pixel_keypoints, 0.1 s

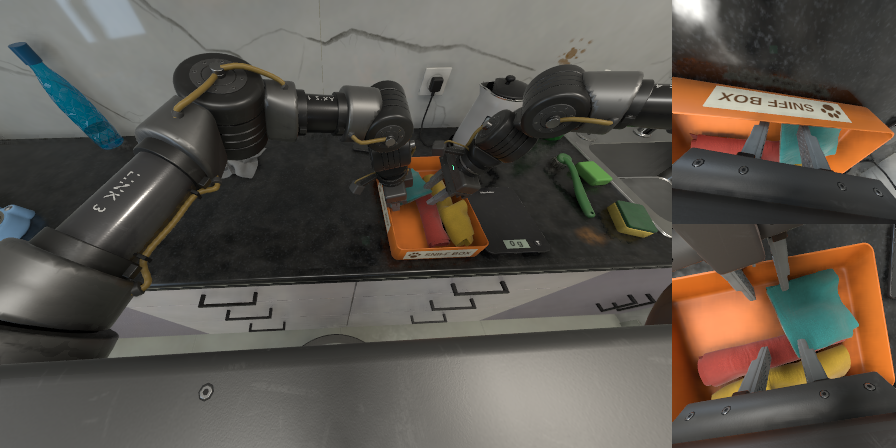R 254 -83 600, -30 38 88, -2 -92 39, 39. L 160 -67 616, 28 36 89, -7 -92 39, 39. Base. Head -3 56. Camera 523, 0 -56 -83

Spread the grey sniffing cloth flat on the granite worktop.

R638397454602458456597430461 L557409442558438452563466446 B500500500
